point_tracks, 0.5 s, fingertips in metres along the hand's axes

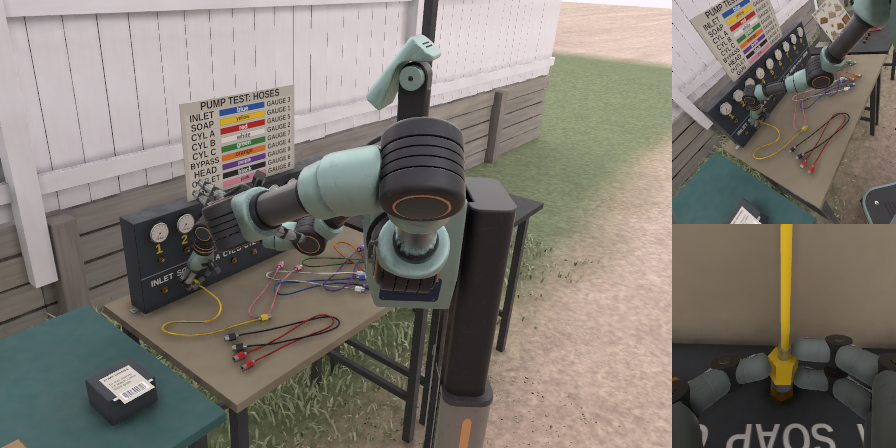R -441 193 1784, -29 78 56, -58 32 -75, 13, tips 0 -17 129, 12 13 130, -12 13 130. L -159 -20 1063, -3 -8 100, 90 44 6, 126, tips 0 102 126, 12 -103 129, -12 -103 129. Base. Camera 981, 3 -91 -42
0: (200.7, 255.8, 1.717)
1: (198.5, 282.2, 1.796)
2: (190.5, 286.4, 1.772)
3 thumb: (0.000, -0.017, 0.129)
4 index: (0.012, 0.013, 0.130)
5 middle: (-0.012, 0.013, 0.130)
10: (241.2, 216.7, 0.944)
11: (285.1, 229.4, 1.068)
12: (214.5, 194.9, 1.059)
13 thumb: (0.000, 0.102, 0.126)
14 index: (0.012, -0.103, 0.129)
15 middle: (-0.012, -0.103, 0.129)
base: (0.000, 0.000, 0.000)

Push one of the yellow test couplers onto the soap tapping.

0: (197.4, 253.9, 1.726)
1: (193.9, 281.0, 1.801)
2: (189.0, 283.6, 1.786)
3 thumb: (0.000, -0.003, 0.121)
4 index: (0.012, 0.002, 0.125)
5 middle: (-0.012, 0.001, 0.124)
10: (241.6, 216.9, 0.943)
11: (285.5, 229.7, 1.067)
12: (214.8, 195.0, 1.058)
13 thumb: (0.000, 0.102, 0.125)
14 index: (0.012, -0.103, 0.128)
15 middle: (-0.012, -0.103, 0.128)
